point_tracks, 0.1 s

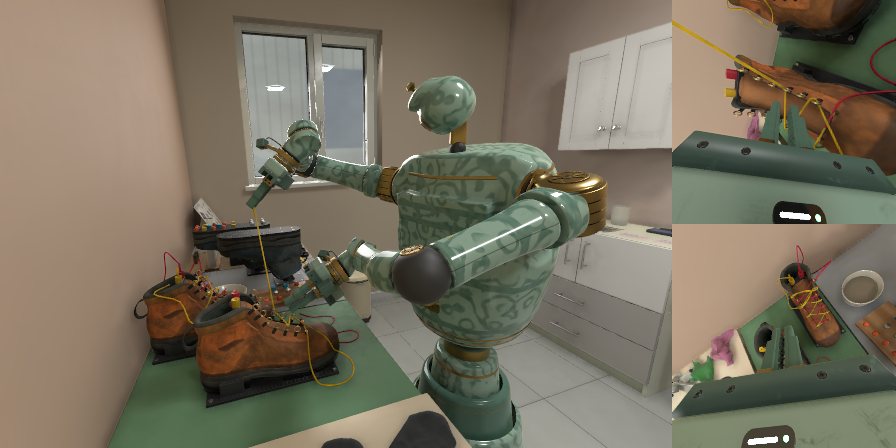R -212 -53 776, -63 77 3, 2 -3 100, 4. L -109 197 751, -82 57 -9, 49 78 39, 12. Base. Camera 1280, -3 -97 -22
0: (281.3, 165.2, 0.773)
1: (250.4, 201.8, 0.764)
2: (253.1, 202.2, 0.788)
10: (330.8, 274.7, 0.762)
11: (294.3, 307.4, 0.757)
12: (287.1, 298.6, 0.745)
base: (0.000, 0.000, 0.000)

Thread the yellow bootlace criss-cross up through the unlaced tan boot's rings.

0: (283.6, 143.2, 0.773)
1: (247.9, 175.1, 0.759)
2: (249.2, 175.7, 0.779)
10: (331.3, 274.6, 0.763)
11: (294.9, 307.3, 0.759)
12: (287.8, 298.5, 0.746)
